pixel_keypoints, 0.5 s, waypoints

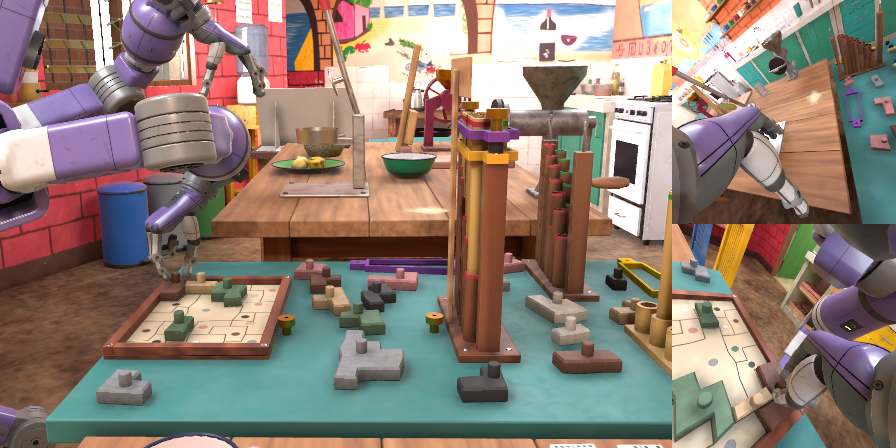R -270 80 1112, 5 98 17, -84 14 -52, 8, tips 15 30 124, 15 63 125, 6 44 72, -10 40 66. L -205 -263 1309, 1 97 22, -88 12 -45, 96, tips 15 12 123, 21 -106 124, 4 -106 125, -13 -107 122. Base. Camera 1128, -1 -97 -22

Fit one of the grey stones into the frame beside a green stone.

R359441450375551447352553455t500496500i500504500m500500502r500500500 L394208500 B500500500
